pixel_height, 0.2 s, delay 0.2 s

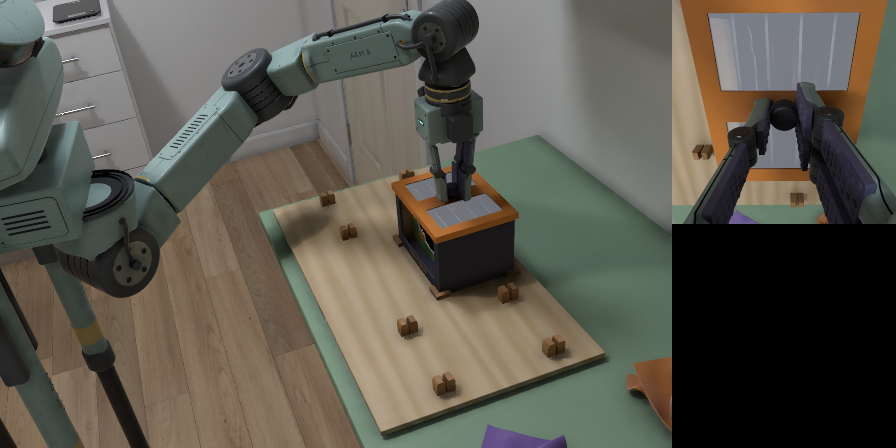R 104 580 918, 0 100 0, 95 0 30, 19. Camera 724, -7 56 82, 99 12 0

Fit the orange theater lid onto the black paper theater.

R450188141500500500526
